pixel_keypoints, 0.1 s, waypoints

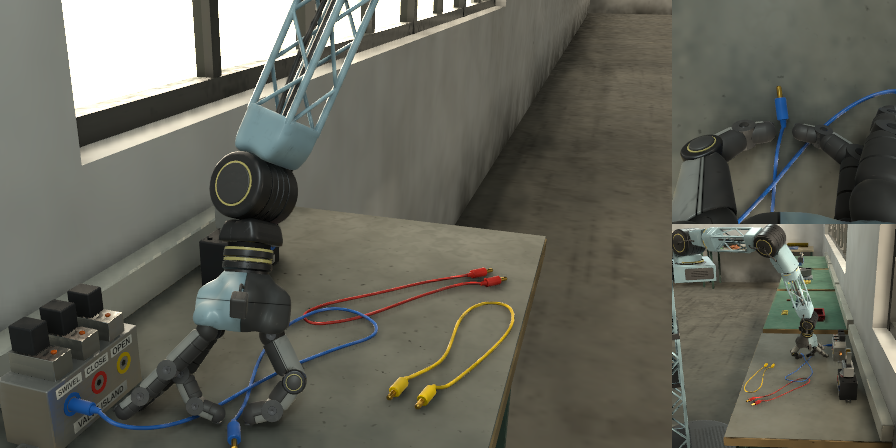R -121 232 854, -8 99 -11, -100 -8 -1, 20, tips 0 -22 157, 30 121 160, 0 21 160, -30 122 160. Camera 514, 0 -94 -34

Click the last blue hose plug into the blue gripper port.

R406626495415781495378776495t500499500i500505495m500500500r500499500
